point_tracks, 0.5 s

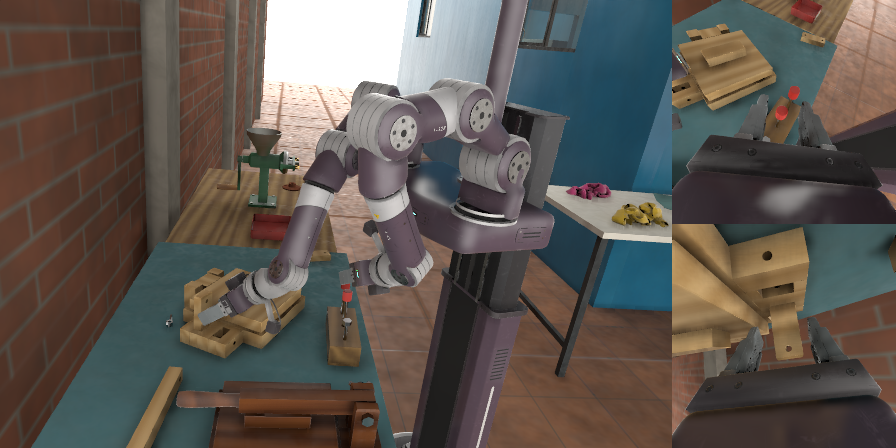R -268 192 1108, -77 42 48, -39 28 -88, 64. L 42 115 1097, -42 19 89, 90 -7 43, 44. Base. Camera 683, 10 -93 -35
0: (251.8, 290.0, 1.051)
1: (225.7, 301.3, 1.145)
2: (202.9, 317.7, 1.072)
10: (381.0, 269.5, 0.990)
11: (366.5, 273.6, 1.111)
12: (340.9, 276.9, 1.083)
base: (0.000, 0.000, 0.000)

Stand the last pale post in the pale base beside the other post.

0: (270.2, 257.5, 1.074)
1: (257.4, 270.2, 1.187)
2: (227.6, 278.3, 1.128)
10: (381.1, 269.5, 0.990)
11: (366.6, 273.7, 1.110)
12: (341.0, 276.9, 1.083)
